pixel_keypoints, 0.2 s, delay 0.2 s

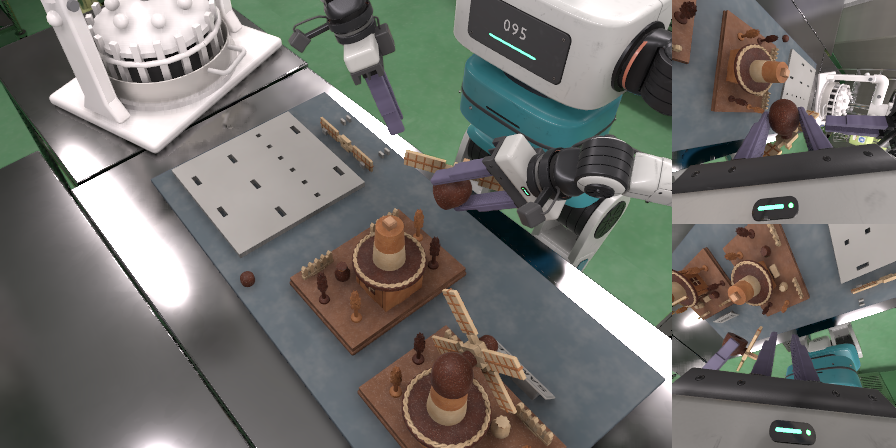R 97 -172 1038, 40 69 61, 1 -67 75, 26. L 182 -53 987, -58 7 81, -64 -65 -41, 51. Base. Camera 997, -6 -64 -77

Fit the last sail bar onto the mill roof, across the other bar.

R526251539553347540544330540 L676434500603429502625468498 B500500500
